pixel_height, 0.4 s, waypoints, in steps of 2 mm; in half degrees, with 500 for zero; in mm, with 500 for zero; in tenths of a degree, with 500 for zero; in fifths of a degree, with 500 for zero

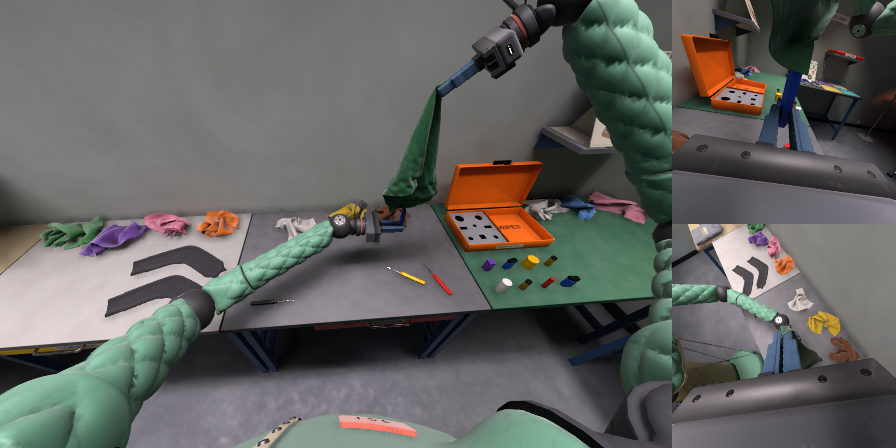R 235 131 550, -69 70 17, 24 0 97, 2. L 220 556 554, 100 0 -1, -1 0 -100, 15. Base. Head -5 44. Camera 1580, 0 70 71, 100 0 0

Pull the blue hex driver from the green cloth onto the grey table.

R444088725500500500502 L398225512500500500486 B500500500
